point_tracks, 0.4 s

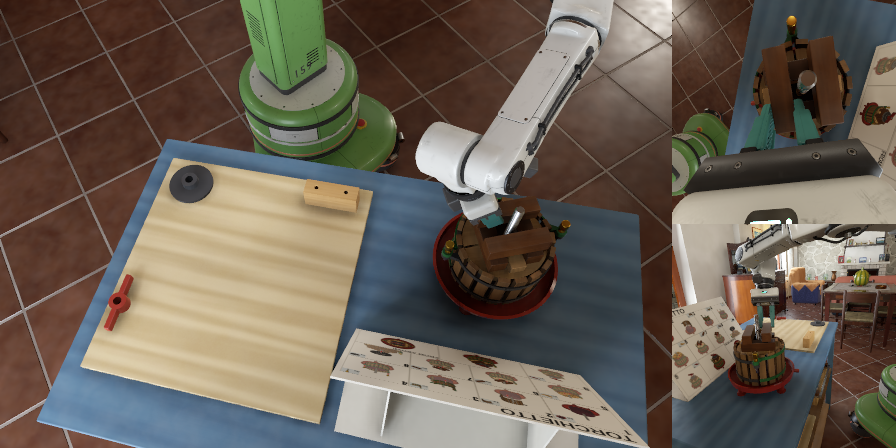R 266 -22 909, 49 33 81, 17 87 -46, 29. Base. Camera 1014, -5 -47 -88
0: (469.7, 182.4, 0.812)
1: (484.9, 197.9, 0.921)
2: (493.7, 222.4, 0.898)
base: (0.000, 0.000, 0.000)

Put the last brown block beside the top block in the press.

0: (469.0, 184.6, 0.818)
1: (486.8, 207.0, 0.919)
2: (490.4, 216.9, 0.910)
